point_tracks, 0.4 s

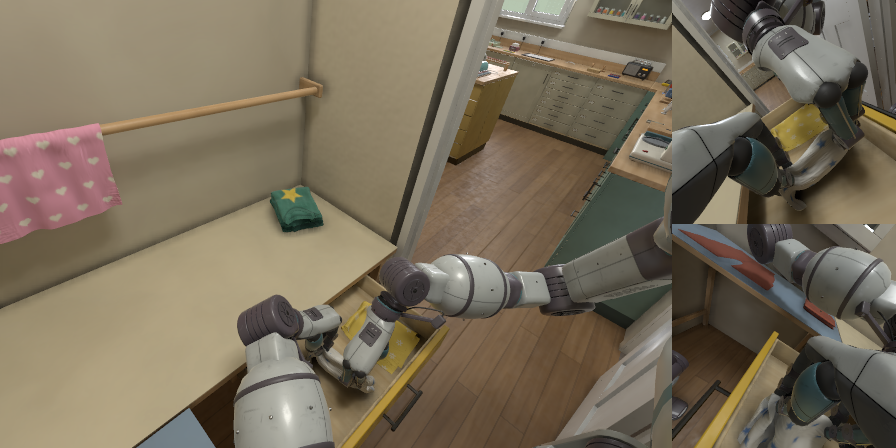R 52 347 749, -12 78 61, -69 38 -62, 0, tips 19 44 153, 30 61 154, 9 62 155. L -35 297 812, -3 73 69, -69 48 -54, 0, tips 23 -47 154, 31 -66 156, 6 -60 154. Base. Camera 1526, 12 -78 -61
0: (367.5, 347.5, 0.676)
1: (360.9, 374.1, 0.755)
2: (355.1, 380.1, 0.743)
3: (0.019, 0.044, 0.153)
4: (0.030, 0.061, 0.154)
5: (0.009, 0.062, 0.155)
10: (320.4, 318.5, 0.730)
11: (317.5, 347.4, 0.807)
12: (323.4, 341.8, 0.818)
13: (0.023, -0.047, 0.154)
14: (0.031, -0.066, 0.156)
15: (0.006, -0.060, 0.154)
base: (0.000, 0.000, 0.000)

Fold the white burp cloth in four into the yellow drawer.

0: (359.6, 357.6, 0.666)
1: (353.7, 383.6, 0.745)
2: (347.7, 389.7, 0.733)
3: (0.026, 0.083, 0.136)
4: (0.028, 0.036, 0.141)
5: (0.007, 0.050, 0.148)
10: (314.6, 323.7, 0.722)
11: (310.3, 354.1, 0.795)
12: (316.4, 348.6, 0.806)
13: (0.026, -0.087, 0.135)
14: (0.029, -0.039, 0.142)
15: (0.007, -0.049, 0.148)
